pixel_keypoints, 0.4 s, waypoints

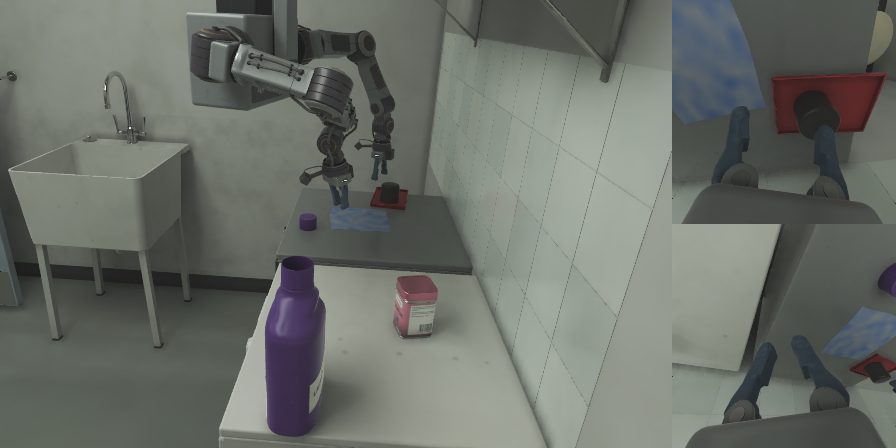R 13 -59 1307, 15 85 51, -56 -35 75, 18. L 159 -182 1753, -3 92 40, 48 -33 81, 72. Base. Camera 639, 4 -92 -39

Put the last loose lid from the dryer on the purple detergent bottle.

R497406500 L519381446516426451517438443 B500500500
